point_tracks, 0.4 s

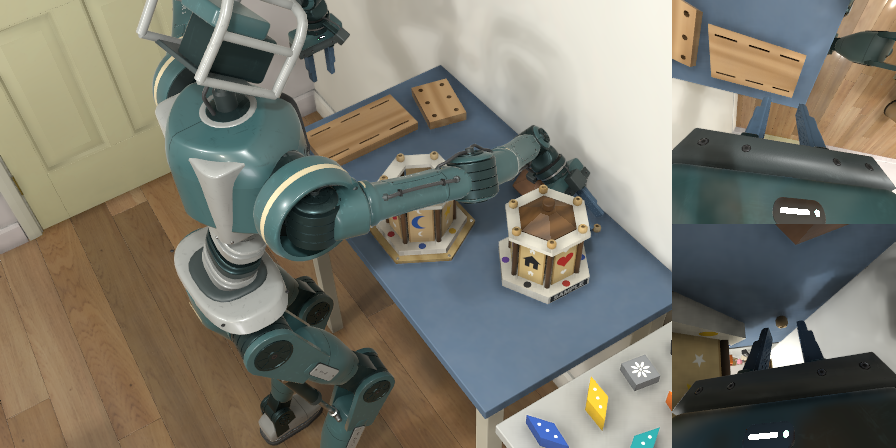R 543 -13 1786, 65 74 15, 61 -64 47, 36. L -32 -341 1882, 11 66 75, -85 46 -27, 36. Base. Camera 1413, -12 -66 -74
0: (556.2, 174.5, 1.768)
1: (584.8, 225.4, 1.773)
2: (597.2, 208.7, 1.800)
10: (313.7, 25.9, 1.792)
11: (310.0, 75.6, 1.874)
12: (331.3, 65.4, 1.890)
base: (0.000, 0.000, 0.000)

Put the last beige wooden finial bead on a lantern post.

0: (560.8, 181.8, 1.771)
1: (589.3, 232.6, 1.776)
2: (601.6, 215.8, 1.802)
10: (313.7, 25.8, 1.793)
11: (310.0, 75.6, 1.875)
12: (331.3, 65.4, 1.890)
